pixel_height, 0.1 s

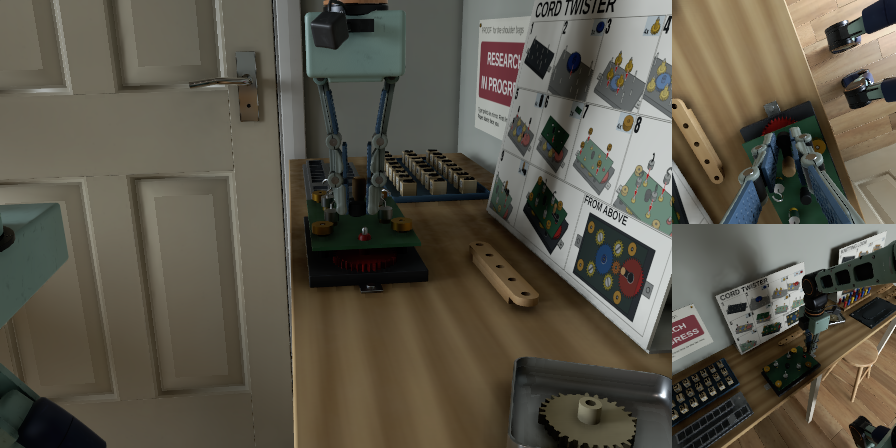R 19 162 620, 0 100 0, -100 0 5, 18. Base. Camera 261, -1 30 95, 100 2 0

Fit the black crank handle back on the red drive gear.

R362194091501504500482 B500500500
